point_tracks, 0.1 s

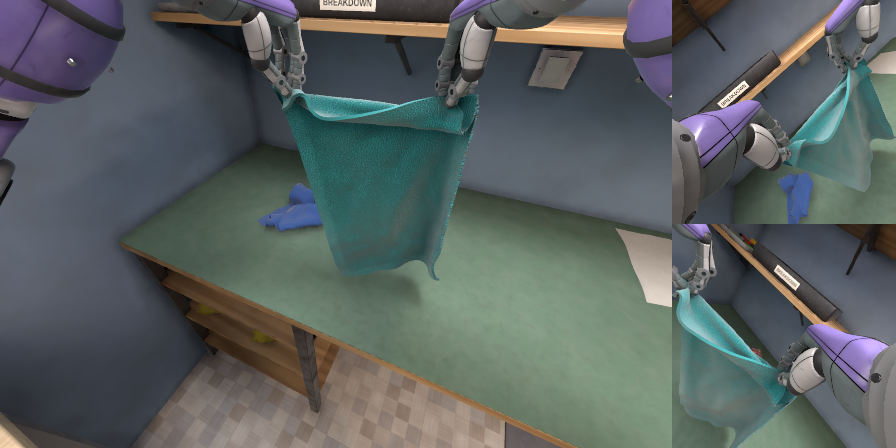R 148 -164 347, -1 58 82, -6 -82 58, 0, tips 14 44 121, 21 57 125, 3 58 125, -13 53 122. L -69 -192 377, 14 61 78, -63 67 -41, 0, tips 16 -45 121, 21 -58 126, 5 -58 125, -12 -51 121. Base. Head 10 42. Camera 555, 0 -74 -67
0: (495.4, -27.3, 0.249)
1: (451.5, 101.1, 0.341)
2: (446.9, 92.8, 0.352)
3: (0.014, 0.044, 0.121)
4: (0.021, 0.057, 0.125)
5: (0.003, 0.058, 0.125)
6: (-0.013, 0.053, 0.122)
10: (254.6, -26.7, 0.282)
11: (281.3, 90.5, 0.373)
12: (291.2, 84.0, 0.381)
13: (0.016, -0.045, 0.121)
14: (0.021, -0.058, 0.126)
15: (0.005, -0.058, 0.125)
16: (-0.012, -0.051, 0.121)
base: (0.000, 0.000, 0.000)
head: (0.175, 0.732)

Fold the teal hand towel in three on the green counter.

0: (502.5, -51.9, 0.238)
1: (455.3, 87.6, 0.330)
2: (450.4, 79.4, 0.342)
3: (0.021, 0.075, 0.103)
4: (0.019, 0.034, 0.114)
5: (0.005, 0.046, 0.119)
6: (-0.013, 0.052, 0.121)
10: (252.0, -46.8, 0.274)
11: (279.9, 78.5, 0.363)
12: (290.1, 72.1, 0.371)
13: (0.020, -0.075, 0.103)
14: (0.020, -0.031, 0.113)
15: (0.005, -0.045, 0.119)
